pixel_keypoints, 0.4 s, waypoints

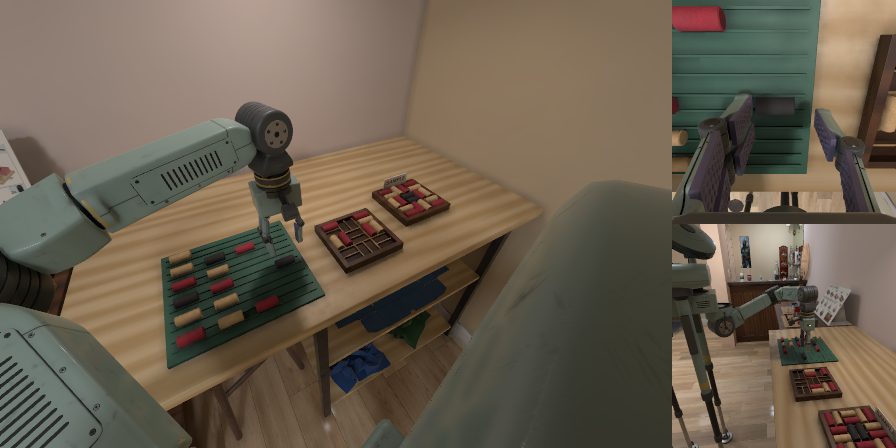R -114 34 570, 0 76 65, 87 -32 37, 54. Base. Camera 474, 0 -76 -65

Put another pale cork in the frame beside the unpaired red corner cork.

R379510356377590372416567379 B500500500
